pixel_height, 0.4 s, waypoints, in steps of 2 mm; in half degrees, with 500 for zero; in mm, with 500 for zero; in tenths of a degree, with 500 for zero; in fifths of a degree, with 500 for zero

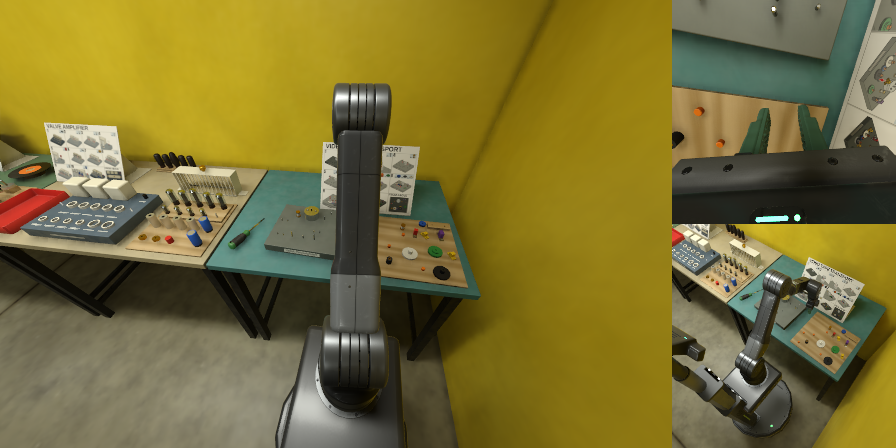R 117 596 700, -1 100 0, -8 0 100, 31. Base. Head 8 43. Camera 1527, 0 69 72, 100 0 0

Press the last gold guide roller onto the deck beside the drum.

R402217456500520499500 B500500500
